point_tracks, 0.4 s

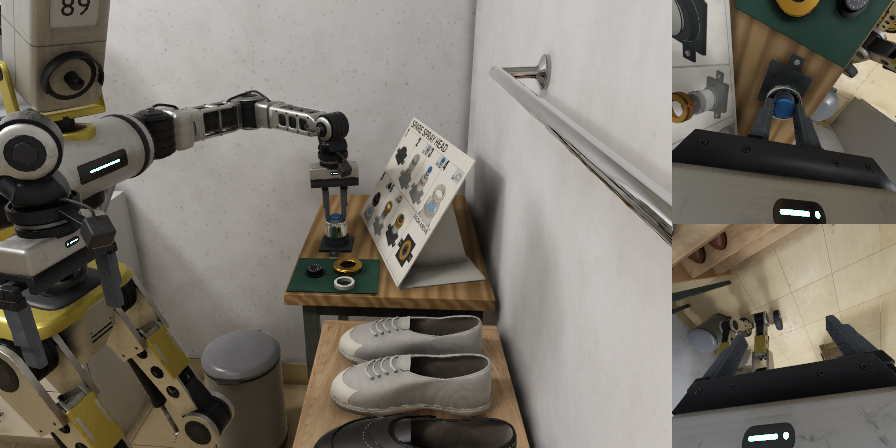R -295 114 597, 4 92 40, -31 39 -87, 110. L -1 -27 1256, 4 92 40, -100 7 -6, 28. Base. Camera 1378, -4 -92 -39
0: (49.9, 226.9, 0.550)
1: (115.3, 294.2, 0.653)
2: (30.2, 357.8, 0.541)
10: (332.4, 163.7, 1.209)
11: (324.5, 212.4, 1.255)
12: (344.4, 211.1, 1.257)
base: (0.000, 0.000, 0.000)

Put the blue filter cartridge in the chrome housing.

0: (49.6, 227.1, 0.550)
1: (115.0, 294.4, 0.653)
2: (30.0, 358.0, 0.541)
10: (332.5, 165.7, 1.211)
11: (326.7, 214.2, 1.257)
12: (342.4, 213.1, 1.259)
